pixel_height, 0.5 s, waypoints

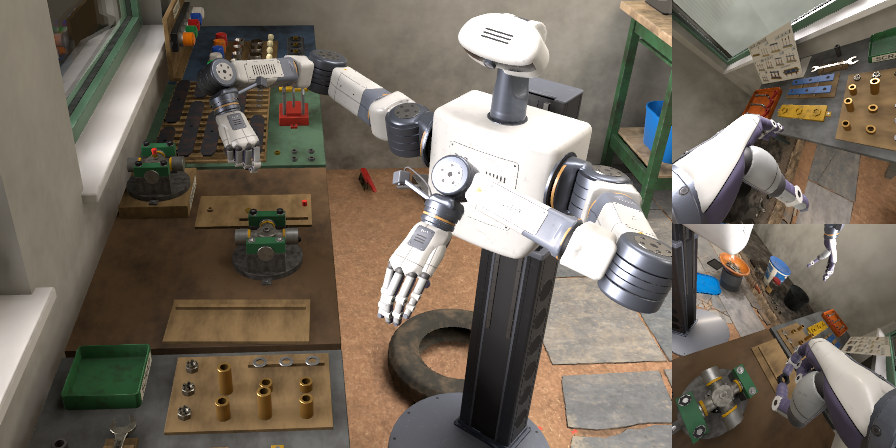R -198 803 1537, 0 100 1, 52 0 -85, 5, tips 18 32 106, 18 60 108, 7 45 63, -10 42 56, -22 42 51. L 126 785 1035, 0 100 0, 66 0 75, 96, tips 15 12 123, 21 -106 124, 4 -106 125, -13 -107 122, -28 -104 102. Base. Camera 1085, 0 52 85, 100 -1 0

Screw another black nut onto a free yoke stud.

R249221152499449500495t500507497i501492496m500500500r500500500l501499501 L405296300 B500500500
